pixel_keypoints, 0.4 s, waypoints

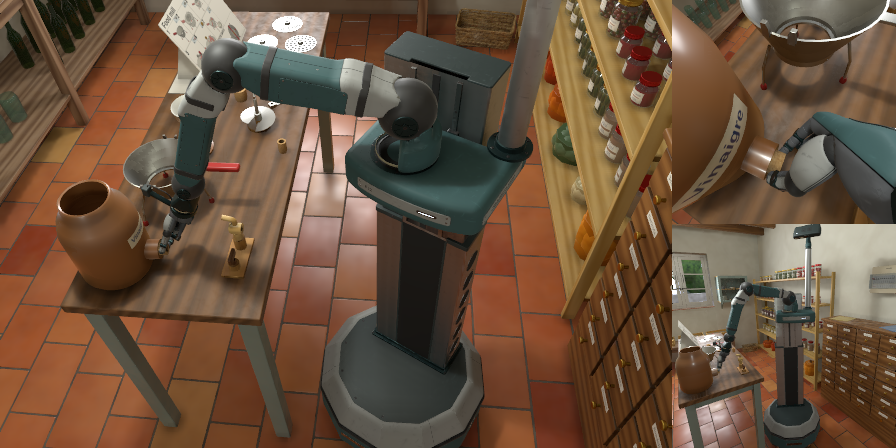R -439 59 1466, -45 87 20, 6 -19 98, 15, tips 14 26 124, 15 67 125, 7 45 63. Base. Camera 1186, -5 -66 -75

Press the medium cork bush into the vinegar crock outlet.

R348471500327536496333529503t500491500i500509500m500500502 B500500500
